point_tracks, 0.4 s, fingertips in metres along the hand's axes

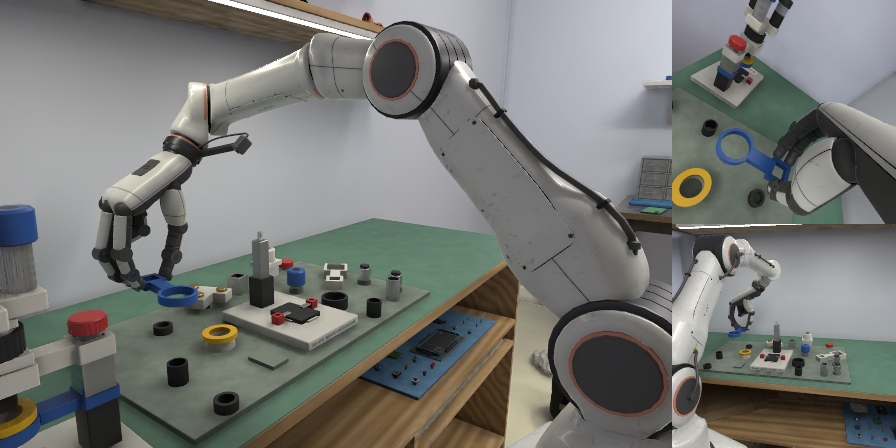R -296 78 756, -2 98 21, -66 15 -73, 31, tips 21 41 176, 34 92 178, 8 93 178, -14 59 81, -31 58 73. Base. Camera 359, 1 -98 -21
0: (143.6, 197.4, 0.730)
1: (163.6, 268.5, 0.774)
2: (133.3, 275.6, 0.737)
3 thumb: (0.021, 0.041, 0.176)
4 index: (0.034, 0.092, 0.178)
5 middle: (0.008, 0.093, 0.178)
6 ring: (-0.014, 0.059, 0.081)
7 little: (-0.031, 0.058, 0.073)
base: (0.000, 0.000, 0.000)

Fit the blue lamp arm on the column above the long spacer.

0: (191.0, 157.4, 0.761)
1: (204.3, 228.6, 0.799)
2: (185.5, 232.2, 0.772)
3 thumb: (0.024, 0.070, 0.167)
4 index: (0.032, 0.077, 0.174)
5 middle: (0.009, 0.080, 0.172)
6 ring: (-0.014, 0.061, 0.079)
7 little: (-0.031, 0.059, 0.072)
